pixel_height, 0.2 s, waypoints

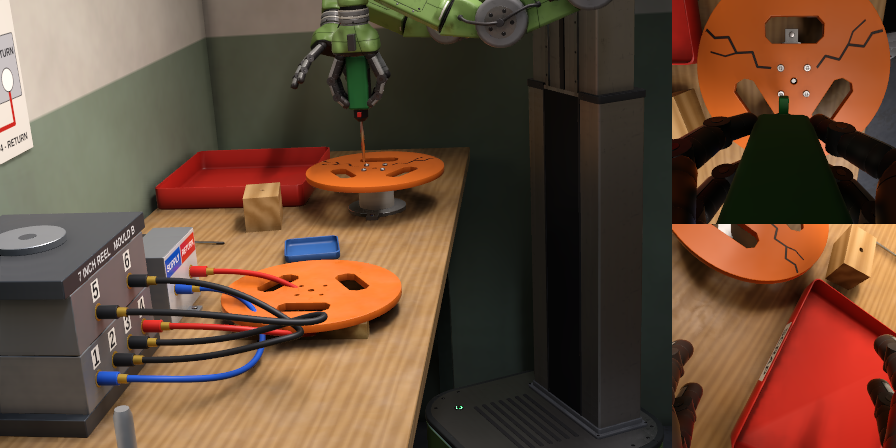R -47 404 2324, -13 82 -55, -89 -34 -30, 126, tips 18 -74 147, 18 74 147, -18 74 147, -18 -74 147. L 19 382 2038, 1 100 1, 98 -1 -20, 35, tips 19 25 146, 18 -26 146, -18 -25 146, -18 24 146. Base. Camera 617, -2 30 95, 100 7 0

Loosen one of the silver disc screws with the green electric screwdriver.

R327087213 L359099233500500500485t499464482i500549471m500549471r500453472 B500500500
